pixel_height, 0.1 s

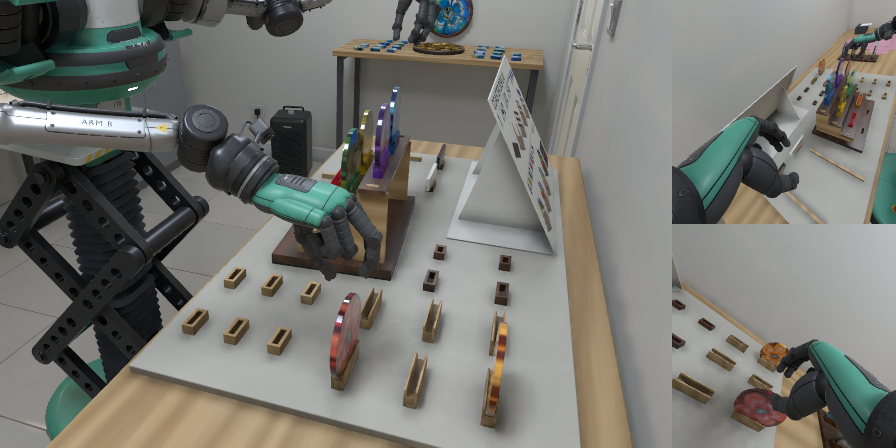R 16 342 552, 35 93 -11, 89 -36 -28, 32, tips 15 23 124, 24 70 126, 6 70 125, -10 40 66, -21 39 60. L 157 186 1271, -31 92 -23, -60 0 80, 40, tips 15 -19 125, 23 -74 125, 6 -74 125, -10 -40 66, -22 -39 59. Base. Camera 501, 0 46 89, 100 -1 0

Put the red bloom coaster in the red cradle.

R348282145500500500501t500499501i500500500m501501500r500500499l499500499 L405035315500500500501t500500500r500500500l500500500 B500500500
